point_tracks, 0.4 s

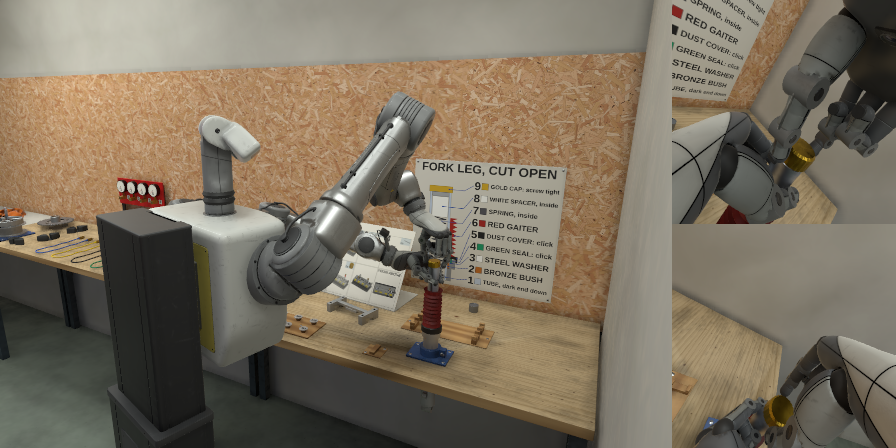R 280 104 1343, 0 97 25, 73 17 -66, 23, tips 14 23 134, 16 78 136, 7 47 80, -11 43 71. L 288 161 1343, 46 59 -66, -86 13 -49, 0, tips 17 -39 133, 19 -58 134, 7 -49 67, -11 -47 60. Base. Camera 741, 0 -97 -26
0: (436.2, 218.5, 1.312)
1: (427.6, 258.0, 1.357)
2: (440.9, 261.3, 1.328)
3: (0.014, 0.023, 0.134)
4: (0.016, 0.078, 0.136)
5: (0.007, 0.047, 0.080)
6: (-0.011, 0.043, 0.071)
10: (412.4, 253.1, 1.422)
11: (434.0, 280.7, 1.338)
12: (439.3, 279.3, 1.348)
13: (0.017, -0.039, 0.133)
14: (0.019, -0.058, 0.134)
15: (0.007, -0.049, 0.067)
16: (-0.011, -0.047, 0.060)
base: (0.000, 0.000, 0.000)

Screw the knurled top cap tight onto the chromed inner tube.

0: (436.1, 218.5, 1.314)
1: (428.0, 258.1, 1.357)
2: (440.0, 261.2, 1.331)
3: (0.015, 0.027, 0.134)
4: (0.016, 0.074, 0.136)
5: (0.007, 0.047, 0.079)
6: (-0.011, 0.044, 0.070)
10: (412.1, 252.9, 1.424)
11: (433.7, 280.4, 1.340)
12: (439.0, 279.1, 1.350)
13: (0.019, -0.055, 0.127)
14: (0.021, -0.043, 0.127)
15: (0.007, -0.048, 0.067)
